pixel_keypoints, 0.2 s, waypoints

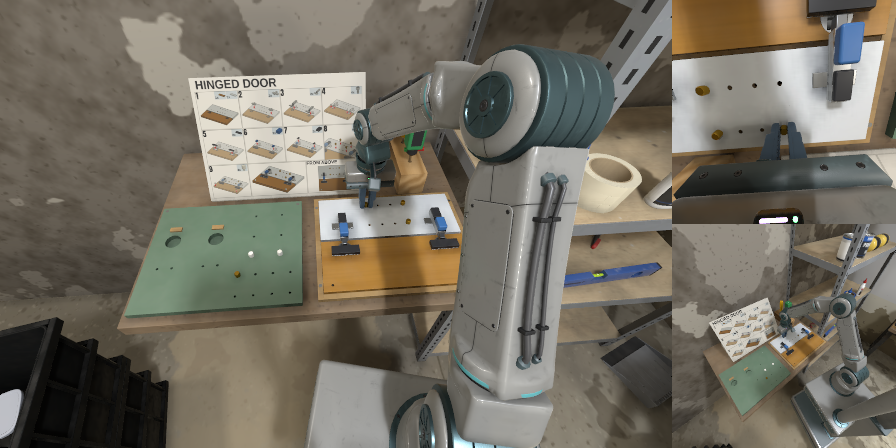R 78 -55 785, 0 63 77, -100 6 -5, 10. Base. Camera 587, 0 -64 -77

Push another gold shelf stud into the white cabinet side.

R533412501537466501521467500
